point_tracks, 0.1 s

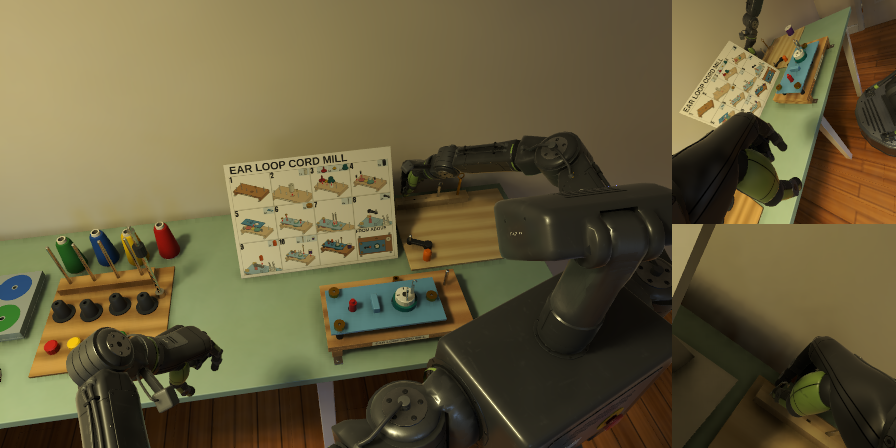R 198 -96 1412, -20 68 70, -29 -73 62, 0, tips 15 38 124, 17 51 126, 6 43 70, -10 40 62, -21 40 56. L -230 263 840, 4 71 71, -61 58 -54, 25, tips 15 -19 125, 15 -74 125, 7 -44 74, -10 -40 66, -21 -39 60. Base. Camera 1770, -3 -70 -71
0: (416.5, 157.6, 1.327)
1: (404.8, 192.3, 1.405)
2: (402.2, 187.5, 1.418)
3: (0.015, 0.038, 0.124)
4: (0.017, 0.051, 0.126)
5: (0.006, 0.043, 0.070)
6: (-0.010, 0.040, 0.062)
7: (-0.021, 0.040, 0.056)
10: (183.1, 338.1, 0.755)
11: (191.2, 385.8, 0.827)
12: (211.1, 366.1, 0.852)
13: (0.015, -0.019, 0.125)
14: (0.015, -0.074, 0.125)
15: (0.007, -0.044, 0.074)
16: (-0.010, -0.040, 0.066)
17: (-0.021, -0.039, 0.060)
base: (0.000, 0.000, 0.000)

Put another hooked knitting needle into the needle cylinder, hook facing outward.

0: (416.6, 157.6, 1.327)
1: (404.9, 192.3, 1.405)
2: (402.2, 187.5, 1.418)
3: (0.016, 0.049, 0.120)
4: (0.018, 0.040, 0.121)
5: (0.006, 0.043, 0.067)
6: (-0.010, 0.040, 0.059)
7: (-0.020, 0.040, 0.055)
10: (183.1, 338.1, 0.755)
11: (191.3, 385.7, 0.828)
12: (211.0, 366.2, 0.852)
13: (0.015, -0.019, 0.124)
16: (-0.010, -0.040, 0.065)
17: (-0.022, -0.039, 0.059)
